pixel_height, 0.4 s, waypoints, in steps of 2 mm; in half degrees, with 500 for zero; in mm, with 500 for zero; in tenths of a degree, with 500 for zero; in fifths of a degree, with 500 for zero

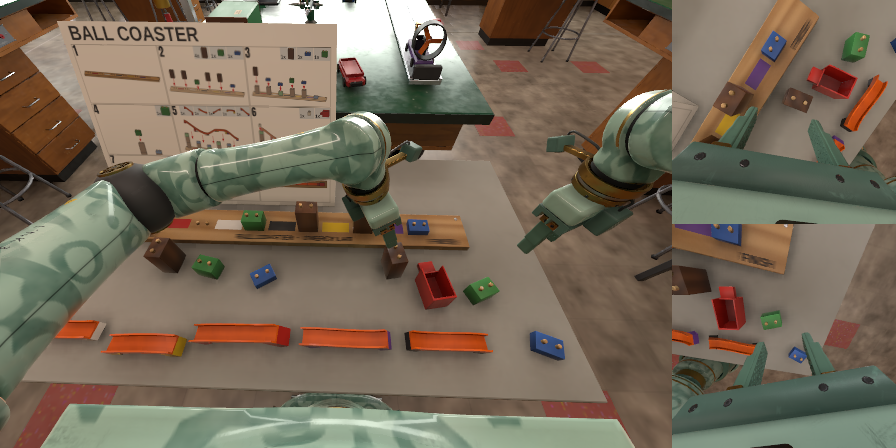R 347 365 232, 1 100 -1, 92 0 40, 50. L 88 399 286, 31 94 10, 32 0 -95, 72. Base. Head 1 54. Camera 1320, 0 81 59, 100 0 0

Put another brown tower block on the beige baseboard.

R539238477 L401239445502520493500
